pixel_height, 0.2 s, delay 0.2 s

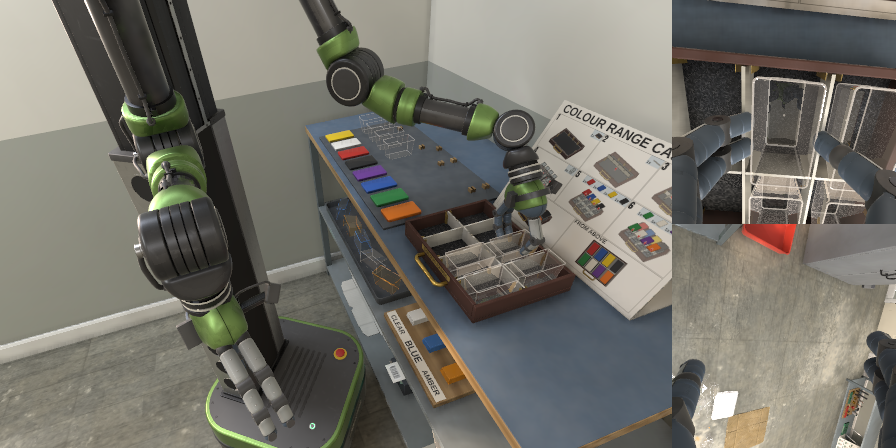R -140 469 262, 33 83 -45, 50 -56 -67, 126, tips 0 -75 146, 12 74 147, -12 74 147. L 339 572 650, 0 100 1, 31 1 -95, 46, tips 0 32 145, 12 -31 147, -12 -31 147. Base. Camera 643, -5 60 79, 100 9 0

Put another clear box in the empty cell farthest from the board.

R257397174i500500500m500500500 L514240070500500500507t500503500i500497500m500497500 B500500500
